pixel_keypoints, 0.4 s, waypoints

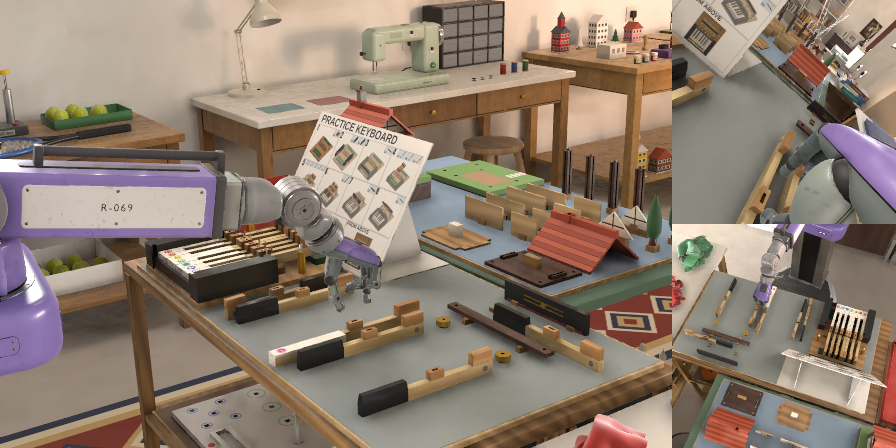R 30 130 1610, 4 95 31, 85 -19 50, 20, tips 15 21 122, 15 74 123, 6 36 87, -9 32 79, -18 32 70. Base. Camera 714, -4 -95 -31

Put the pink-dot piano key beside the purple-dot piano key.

R515542507507644506528635508t500500500i500500500m500500500r500500500l500500501 B500500500
